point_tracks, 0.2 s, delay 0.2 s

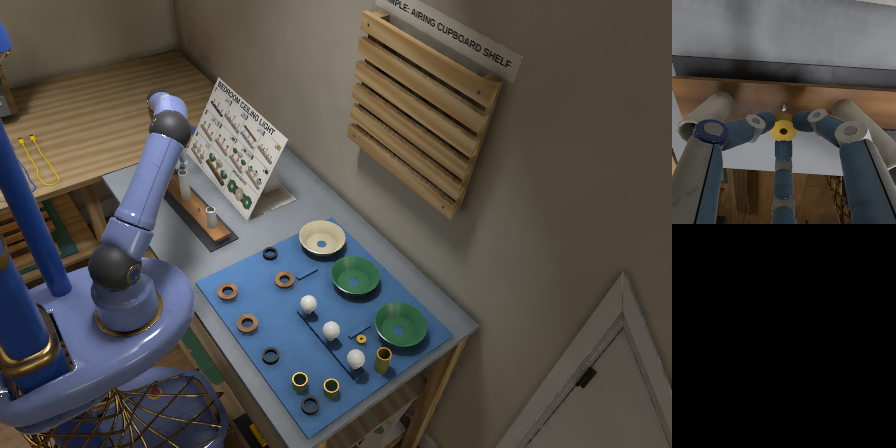R -530 -177 1698, -8 71 70, 24 69 -68, 19, tips 0 -18 146, 15 9 146, -16 8 146. Base. Camera 1200, 8 -71 -70
0: (165.7, 137.8, 1.614)
1: (170.9, 164.6, 1.711)
2: (171.3, 172.2, 1.684)
3: (0.000, -0.018, 0.146)
4: (0.015, 0.009, 0.146)
5: (-0.016, 0.008, 0.146)
base: (0.000, 0.000, 0.000)

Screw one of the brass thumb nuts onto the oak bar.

0: (166.1, 140.2, 1.620)
1: (171.2, 168.1, 1.712)
2: (171.4, 172.9, 1.695)
3: (0.000, -0.004, 0.138)
4: (-0.004, -0.001, 0.135)
5: (0.003, -0.003, 0.135)
